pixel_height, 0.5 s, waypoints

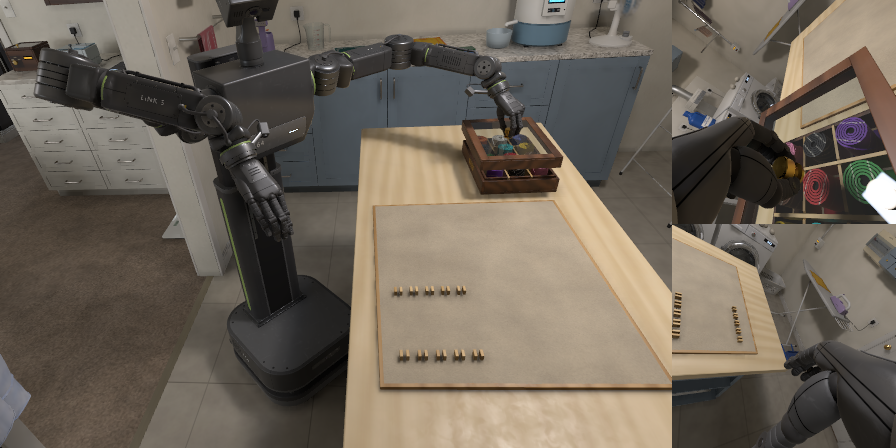R -148 453 650, 0 100 0, 65 0 -76, 81, tips 13 -10 103, 18 89 104, 3 90 105, -11 90 102, -24 88 86. L 483 579 1224, 13 99 -3, -46 9 88, 12, tips 13 -30 104, 20 -55 105, 5 -54 105, -8 -34 48, -18 -34 44. Base. Camera 723, -4 59 81, 100 7 0

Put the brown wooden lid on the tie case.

R271219270 L510132130500500499488t500488496i499507498m500506498r500499499l500499499 B500500500
